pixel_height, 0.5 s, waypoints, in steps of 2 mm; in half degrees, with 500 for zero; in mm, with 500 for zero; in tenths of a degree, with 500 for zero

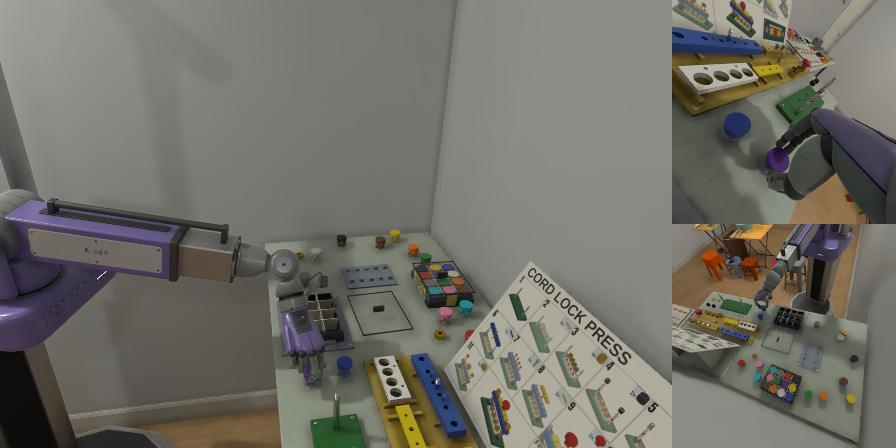R -43 698 740, 0 100 0, 43 0 -90, 31, tips 15 21 122, 24 68 123, 6 67 123, -8 31 79, -18 32 70. Base. Camera 1539, 1 43 90, 100 -1 0

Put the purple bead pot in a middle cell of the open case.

R310341446500493500484t501513497i499495499m500493497r500499496l501499498
